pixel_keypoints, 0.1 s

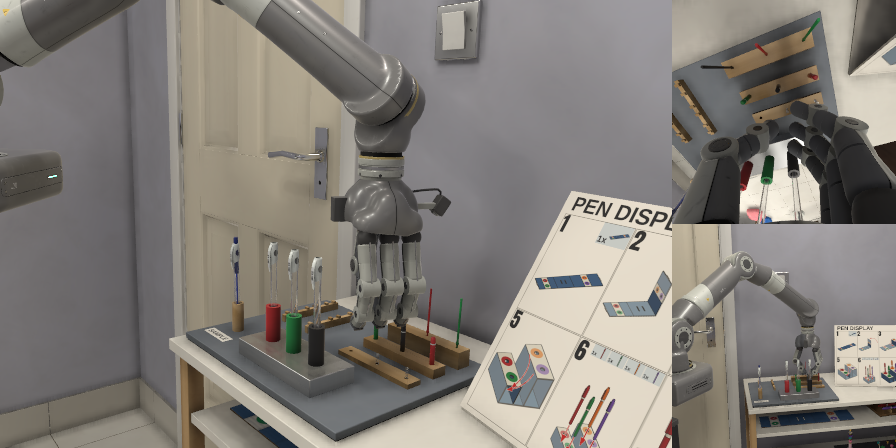R 53 113 805, -3 98 18, 30 18 -94, 13, tips 0 -19 176, 30 17 178, 0 17 178, -30 17 178. Base. Camera 1118, 3 -98 -19

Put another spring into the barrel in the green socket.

R545519497538644495546656500t500501500i500500500m500500499r500500500
